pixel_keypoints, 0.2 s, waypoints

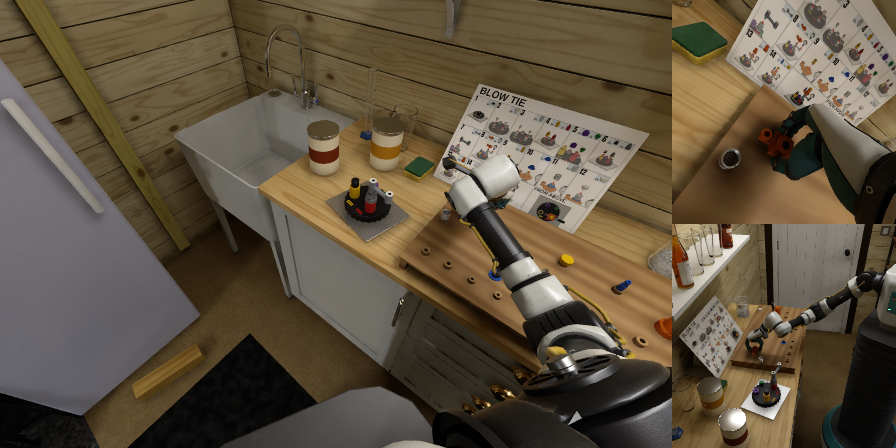R 376 -32 794, 1 66 75, 66 -57 50, 34, tips 15 22 124, 24 72 125, 6 72 125, -10 40 62, -21 40 55. Base. Head -21 48. Camera 1548, 0 -67 -75

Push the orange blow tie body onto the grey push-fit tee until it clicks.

R658421483637480490643469481t502525493i499486497m499487496r500500497l500500498 B500500500
